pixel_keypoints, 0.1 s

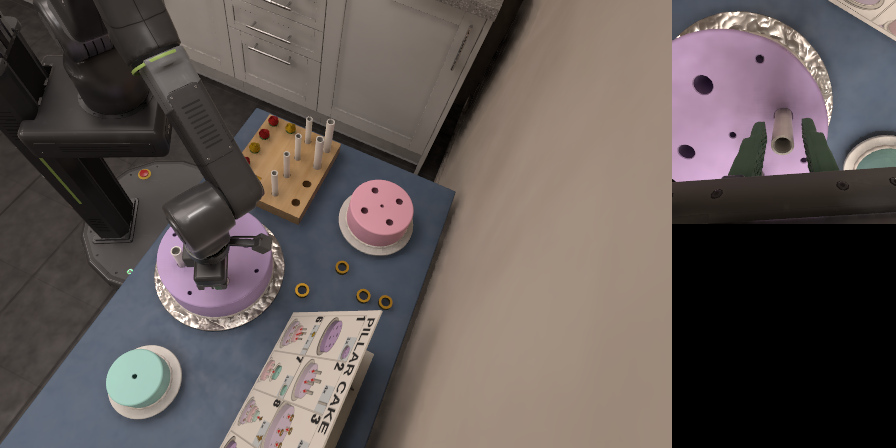R -218 94 761, -11 46 88, 10 89 -46, 33. Base. Camera 869, 11 -47 -88

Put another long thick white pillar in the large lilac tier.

R374534500385553500384593500 B500500500
